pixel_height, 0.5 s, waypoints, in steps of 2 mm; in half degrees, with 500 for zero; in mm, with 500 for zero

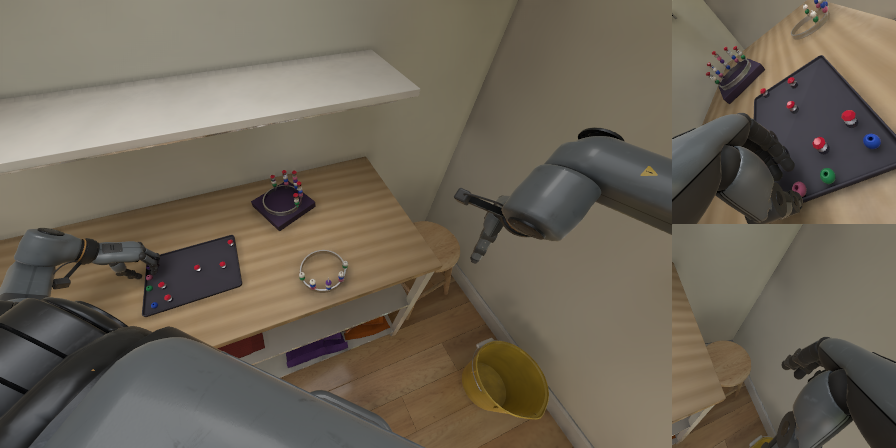R 306 427 309, 0 100 0, 61 0 79, 96, tips 17 -13 122, 29 106 123, 6 107 125, -18 107 121. L -560 681 365, 0 100 -2, -84 -1 -54, 22, tips 17 -27 124, 25 -66 125, 6 -66 125, -13 -40 66. Camera 1501, 0 78 63, 100 0 0

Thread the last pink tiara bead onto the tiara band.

R485236537 L149271406500500500499t500501500i500500500m500500500r500500500
